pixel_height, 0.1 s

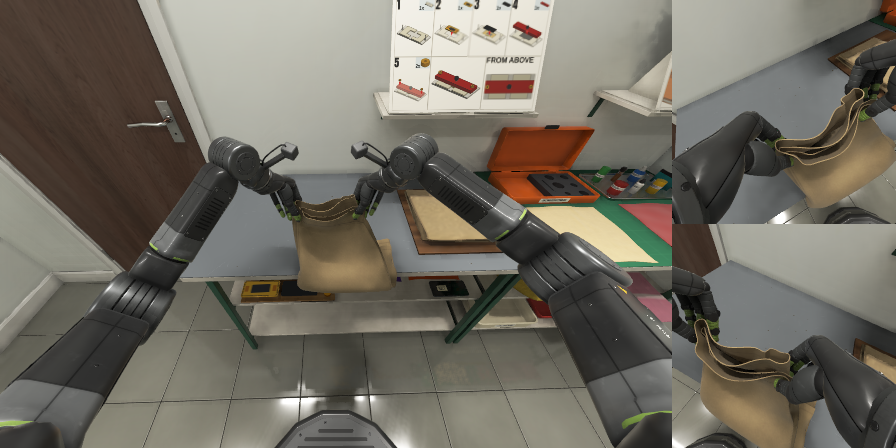R 52 425 469, -36 90 -25, -13 22 97, 1, tips 16 39 124, 22 55 126, 3 55 125, -13 49 122, -28 51 109. L -97 425 464, 36 90 -23, -10 -21 -97, 2, tips 13 -37 126, 20 -54 126, 4 -55 128, -13 -47 122, -28 -49 110. Base. Head 0 41. Camera 583, 0 70 71, 100 0 0

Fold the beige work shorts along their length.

R354214141498500500499t501518493i499488495m501494497r500501500l500501500 L299215140498500500498t504473490i499513495m501510495r500500500l500499500 B500500500 E501500
